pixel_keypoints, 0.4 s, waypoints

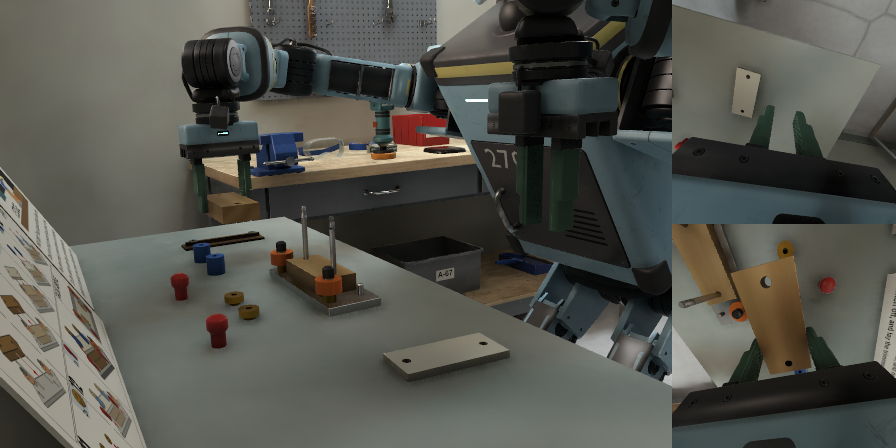R -172 -34 955, 5 98 21, -90 13 -42, 55. L 194 -9 573, 4 98 21, 45 17 -88, 27. Base. Camera 290, -5 -98 -21

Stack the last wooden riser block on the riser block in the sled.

R441321429467444430424452431 L710286500 B500500500
